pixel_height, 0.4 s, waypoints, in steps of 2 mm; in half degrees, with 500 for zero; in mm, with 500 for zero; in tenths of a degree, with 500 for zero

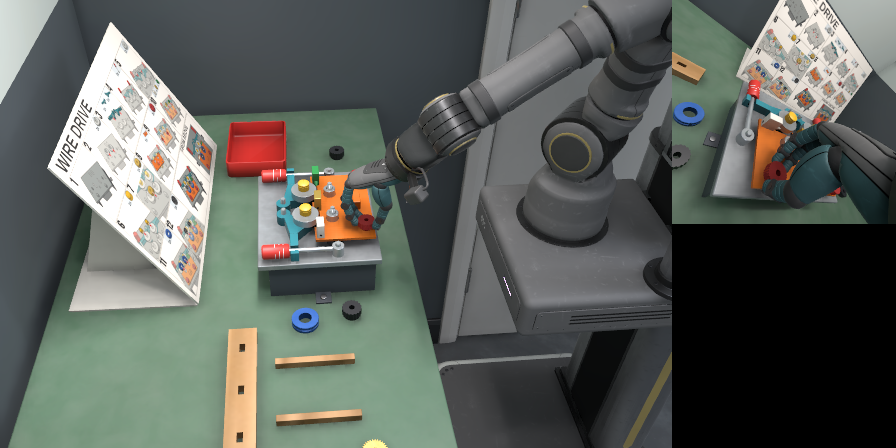R 45 656 767, 1 100 0, -89 1 45, 18, tips 14 23 104, 20 53 105, 5 54 105. Base. Camera 1583, 0 66 76, 100 0 0

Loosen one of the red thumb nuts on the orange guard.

R365219463500411501485t501521493i498492497m500490496 B500500500
